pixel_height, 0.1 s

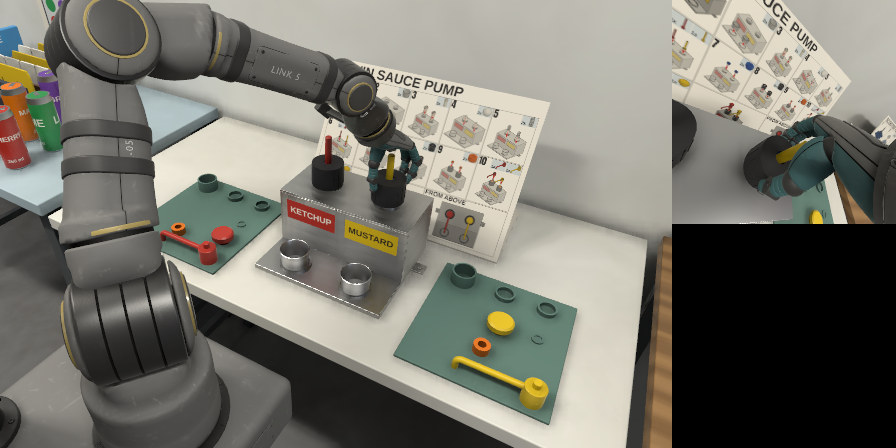R 102 455 727, -2 100 1, 85 1 53, 52, tips 13 7 105, 20 71 106, 5 71 105. Base. Camera 616, 1 60 80, 100 -2 0

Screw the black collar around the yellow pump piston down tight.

R388178163499562499485t501514499i499492500m500493499 B500500500
